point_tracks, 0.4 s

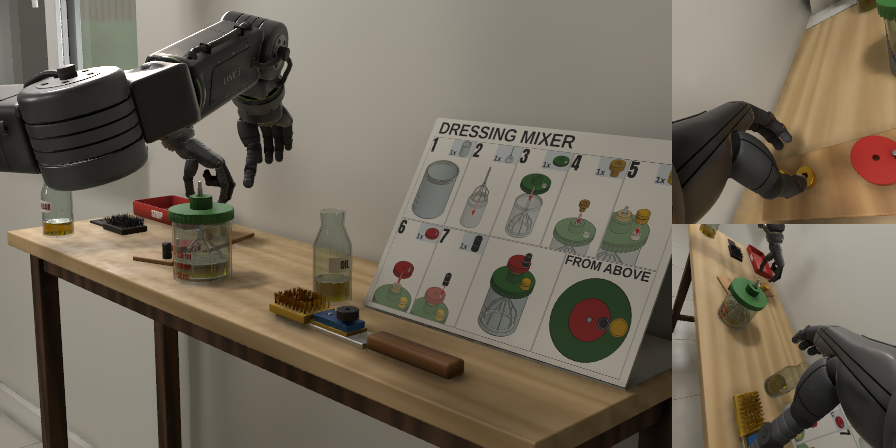R -104 -64 1178, 0 95 30, 5 -30 95, 81, tips 13 -25 94, 17 104 95, 3 104 96, -11 105 93, -24 99 76. L -236 -44 1675, 2 99 15, -99 1 11, 38, tips 12 -14 105, 20 -65 105, 5 -65 105, -8 -34 56, -18 -33 50. Base. Camera 394, 1 -98 -21
0: (252.2, 80.7, 1.142)
1: (249.5, 183.5, 1.131)
2: (259.9, 164.1, 1.226)
3: (0.013, -0.025, 0.094)
4: (0.017, 0.104, 0.095)
5: (0.003, 0.104, 0.096)
6: (-0.011, 0.105, 0.093)
7: (-0.024, 0.099, 0.076)
10: (203.9, 133.8, 1.658)
11: (191.2, 199.3, 1.678)
12: (222.0, 199.1, 1.672)
13: (0.012, -0.014, 0.105)
14: (0.020, -0.065, 0.105)
15: (0.005, -0.065, 0.105)
16: (-0.008, -0.034, 0.056)
17: (-0.018, -0.033, 0.050)
base: (0.000, 0.000, 0.000)

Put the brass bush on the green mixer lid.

0: (252.2, 80.7, 1.142)
1: (249.4, 183.5, 1.130)
2: (259.9, 164.1, 1.226)
4: (0.018, 0.104, 0.095)
7: (-0.024, 0.100, 0.075)
10: (207.2, 141.8, 1.664)
11: (193.4, 205.7, 1.692)
12: (223.8, 206.8, 1.684)
16: (-0.008, -0.033, 0.055)
17: (-0.018, -0.032, 0.050)
